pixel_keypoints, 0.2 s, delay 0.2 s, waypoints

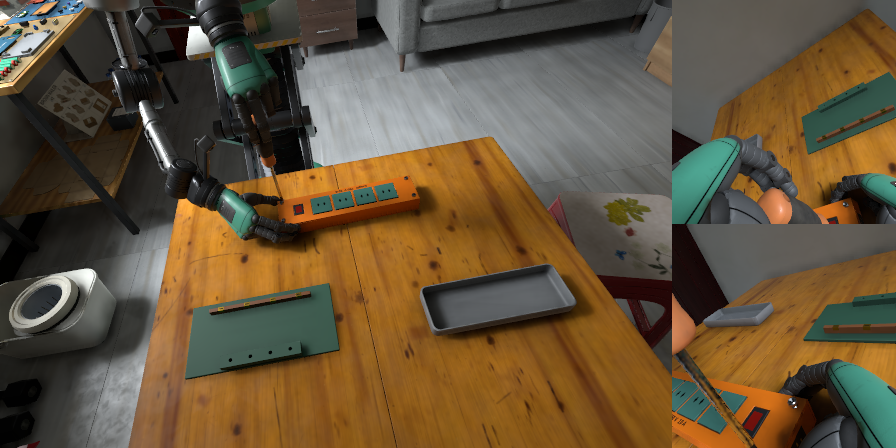R -103 -17 725, 83 6 55, 37 69 -62, 68, tips 15 6 124, 24 90 125, 7 89 125, -10 43 56, -22 42 51. L -135 -159 589, 14 64 76, -41 -66 63, 24, tips 14 -27 124, 23 -65 125, 6 -67 126, -10 -43 56, -21 -38 54. Base. Camera 1237, -10 -64 -77

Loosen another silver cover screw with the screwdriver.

R393480500446469494455504507t503529497i499484500m500484498r500499500l501499501 L398252509427350496417365515t503473491i499511496m499515494r501501500l501500500 B500500500
